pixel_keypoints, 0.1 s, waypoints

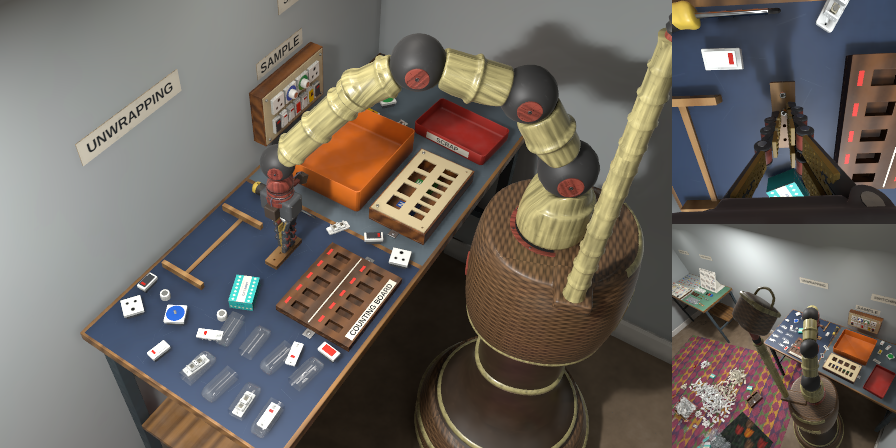R -130 44 1877, 0 66 75, 83 42 -37, 8. Base. Camera 1474, 0 -66 -75

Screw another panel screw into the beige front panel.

R444461485445507485450512486 B500500500
